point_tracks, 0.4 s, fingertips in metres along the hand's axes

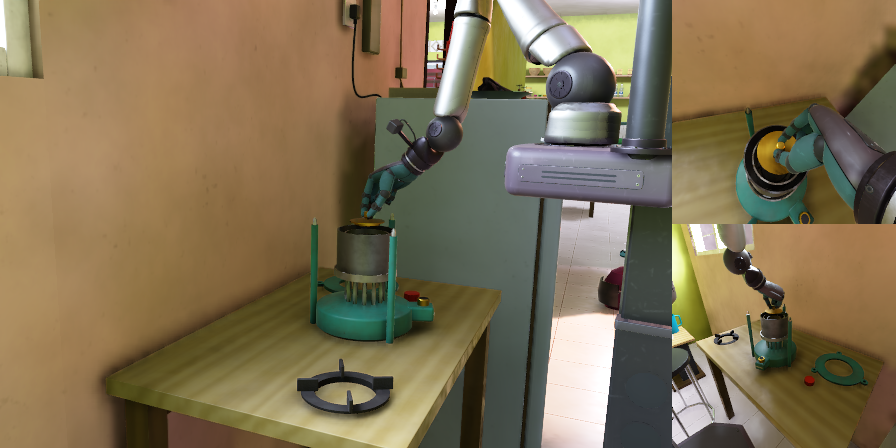R 71 -28 1326, -43 90 -6, -49 -17 86, 3, tips 15 33 124, 16 57 125, 7 45 63, -10 43 56, -22 42 51. Base. Camera 470, 2 -98 -18
0: (389.9, 162.0, 1.334)
1: (369.8, 211.4, 1.317)
2: (364.3, 209.8, 1.336)
3 thumb: (0.015, 0.033, 0.124)
4 index: (0.016, 0.057, 0.125)
5 middle: (0.007, 0.045, 0.063)
6 ring: (-0.010, 0.043, 0.056)
7 little: (-0.022, 0.042, 0.051)
base: (0.000, 0.000, 0.000)

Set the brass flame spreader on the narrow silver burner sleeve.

0: (389.3, 173.6, 1.338)
1: (368.8, 222.9, 1.323)
2: (363.9, 221.2, 1.340)
3 thumb: (0.016, 0.045, 0.120)
4 index: (0.018, 0.046, 0.121)
5 middle: (0.006, 0.044, 0.063)
6 ring: (-0.011, 0.042, 0.057)
